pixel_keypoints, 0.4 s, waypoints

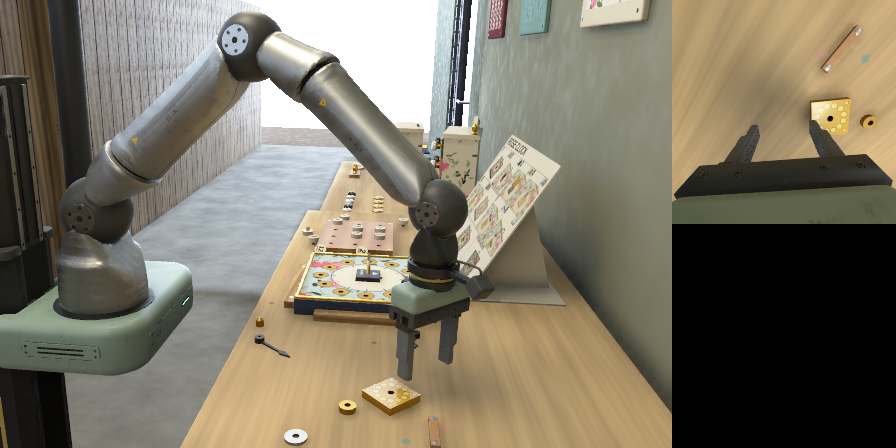R 127 195 857, -3 96 28, -79 15 -59, 71. Base. Camera 453, 3 -96 -28

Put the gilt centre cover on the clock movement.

R576589468 B500500500
